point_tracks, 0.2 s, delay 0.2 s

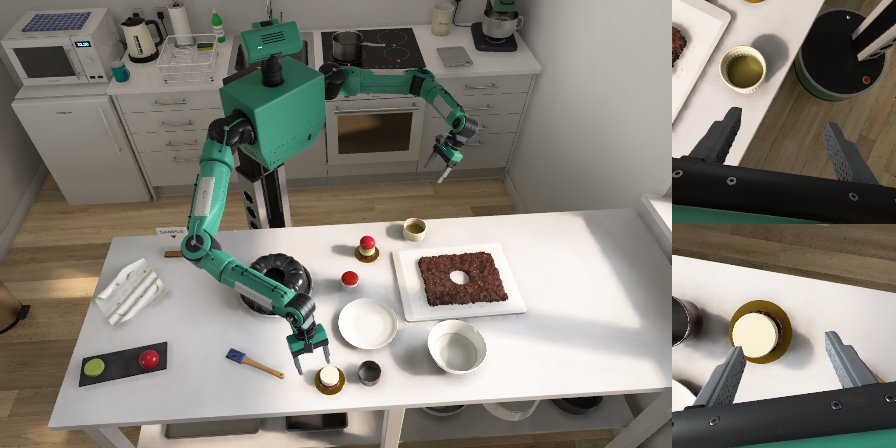R -66 419 1451, 17 87 46, -92 31 -25, 78. L 371 -196 1857, -44 74 51, -36 -66 65, 80. Base. Camera 1443, -2 -69 -73
0: (304.8, 332.7, 1.396)
1: (327.9, 357.4, 1.464)
2: (297.5, 369.9, 1.439)
10: (450.1, 145.7, 1.797)
11: (426.1, 163.9, 1.890)
12: (439.1, 179.5, 1.825)
base: (0.000, 0.000, 0.000)

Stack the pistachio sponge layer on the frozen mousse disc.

0: (271.7, 331.4, 1.405)
1: (294.9, 358.2, 1.468)
2: (263.0, 367.0, 1.452)
10: (450.0, 145.7, 1.796)
11: (425.9, 163.9, 1.890)
12: (438.9, 179.5, 1.824)
base: (0.000, 0.000, 0.001)
